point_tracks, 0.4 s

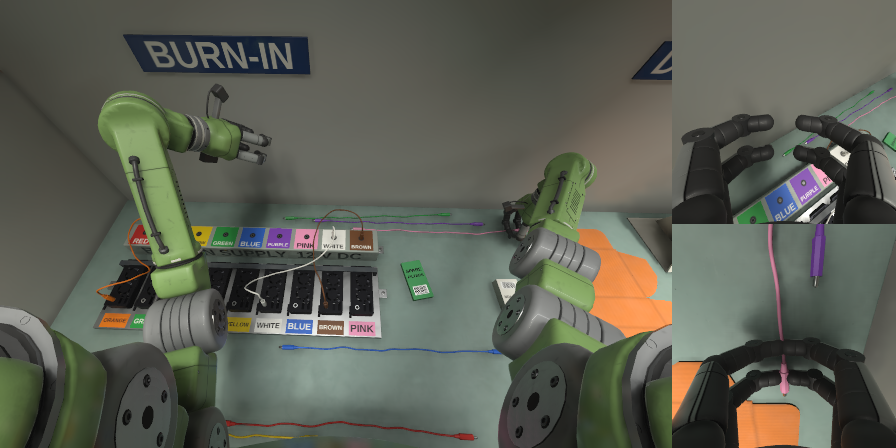R 545 25 834, 0 57 82, 2 -82 57, 0, tips 18 -5 129, 18 4 129, -18 10 129, -18 -10 129. L -180 -183 612, 42 -16 89, 84 45 -31, 21, tips 19 18 131, 18 -18 130, -18 -18 130, -18 18 130. Base. Camera 711, 0 -57 -82
0: (534.6, 206.9, 0.736)
1: (512.3, 233.7, 0.829)
2: (509.9, 228.3, 0.840)
3: (0.018, -0.005, 0.129)
4: (0.018, 0.004, 0.129)
5: (-0.018, 0.010, 0.129)
6: (-0.018, -0.010, 0.129)
10: (211.7, 135.8, 0.505)
11: (262.4, 145.6, 0.605)
12: (249.1, 139.2, 0.618)
13: (0.019, 0.018, 0.131)
14: (0.018, -0.018, 0.130)
15: (-0.018, -0.018, 0.130)
16: (-0.018, 0.018, 0.130)
base: (0.000, 0.000, 0.000)

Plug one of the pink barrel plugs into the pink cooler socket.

0: (537.3, 203.8, 0.726)
1: (514.3, 231.3, 0.818)
2: (511.9, 225.9, 0.830)
3: (0.018, 0.012, 0.116)
4: (0.018, -0.021, 0.108)
5: (-0.018, -0.015, 0.109)
6: (-0.018, 0.015, 0.109)
10: (211.5, 135.8, 0.505)
11: (262.2, 145.6, 0.605)
12: (249.0, 139.3, 0.618)
13: (0.018, 0.019, 0.131)
